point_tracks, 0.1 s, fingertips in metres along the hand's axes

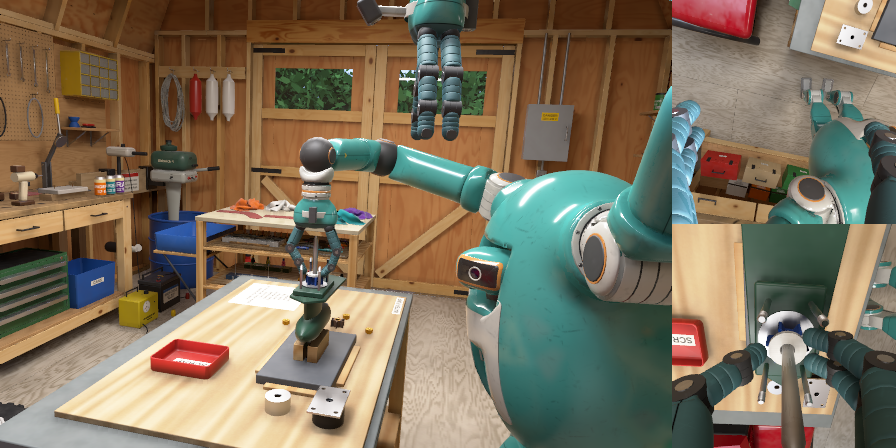R -47 92 1018, -4 99 14, 99 6 -10, 29, tips 0 -23 145, 12 23 147, -12 24 147. L 99 -107 532, -5 98 17, 4 -17 98, 126, tips 0 75 145, 12 -74 147, -12 -74 147. Base. Camera 485, 5 -98 -17
0: (314.7, 210.2, 1.000)
1: (301.1, 266.5, 1.020)
2: (324.2, 268.0, 1.015)
3 thumb: (0.000, -0.023, 0.145)
4 index: (0.012, 0.023, 0.147)
5 middle: (-0.012, 0.024, 0.147)
10: (435.4, 8.8, 0.511)
11: (417.3, 126.8, 0.604)
12: (437.6, 123.0, 0.460)
13 thumb: (0.000, 0.075, 0.145)
14 index: (0.012, -0.074, 0.147)
15 middle: (-0.012, -0.074, 0.147)
base: (0.000, 0.000, 0.000)

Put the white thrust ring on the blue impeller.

0: (315.6, 197.5, 0.996)
1: (298.1, 254.0, 1.016)
2: (329.0, 256.0, 1.010)
3 thumb: (0.000, -0.033, 0.145)
4 index: (0.012, 0.032, 0.147)
5 middle: (-0.012, 0.032, 0.147)
10: (435.5, 8.7, 0.511)
11: (417.4, 126.8, 0.604)
12: (437.7, 122.9, 0.460)
